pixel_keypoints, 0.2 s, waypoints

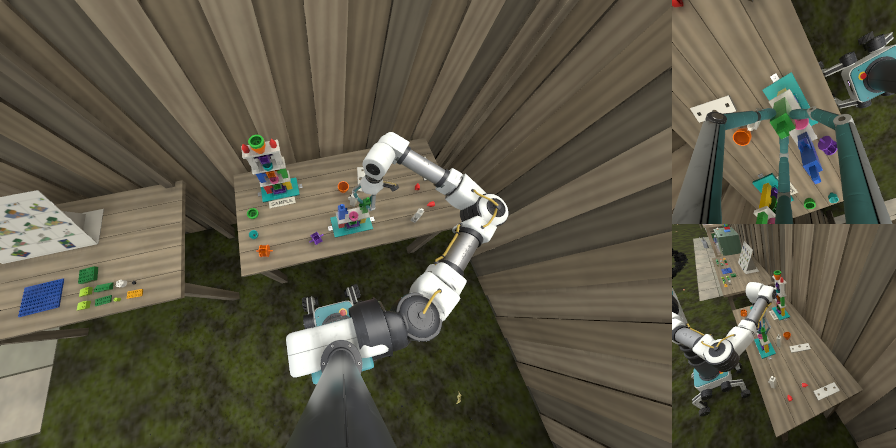R 130 -89 954, 1 35 94, -73 64 -24, 25, tips 0 -21 198, 14 8 198, -17 10 198. Base. Camera 1081, 0 -36 -93

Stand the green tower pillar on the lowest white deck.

R533447508532465505527471509t499515495i488493496m518484491 B500500500
